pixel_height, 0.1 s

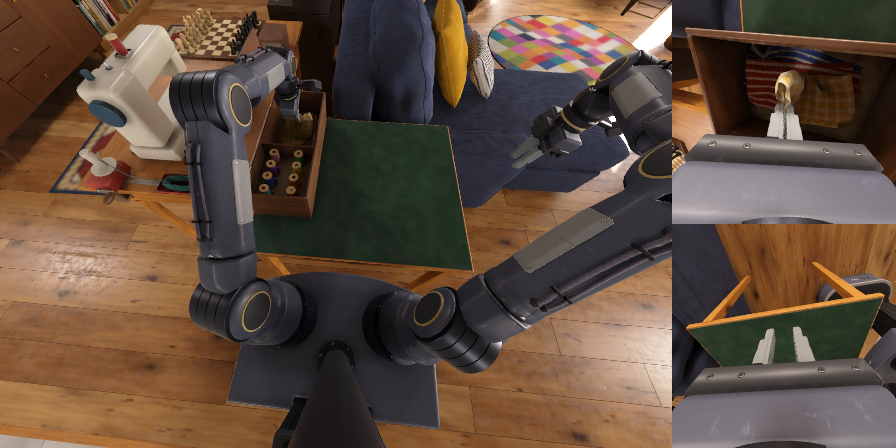R 492 472 422, -20 98 4, -17 0 -98, 26. L -139 548 679, 3 95 31, -8 31 -95, 2. Base. Head 6 64. Camera 655, 0 90 43, 100 0 0

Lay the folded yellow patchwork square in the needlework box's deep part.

R517158182 L297117087500500500501 B500500500
